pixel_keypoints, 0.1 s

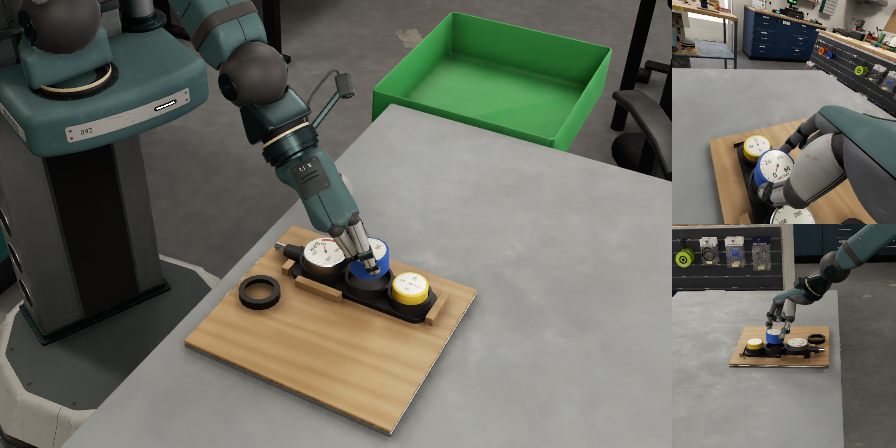R 35 31 1002, 44 64 63, 21 61 -76, 28, tips 15 17 125, 15 75 125, 7 45 66. Camera 726, 0 -78 -63

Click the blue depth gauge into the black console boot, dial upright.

R485441504527530499534556511t501506499i501494499m500500500
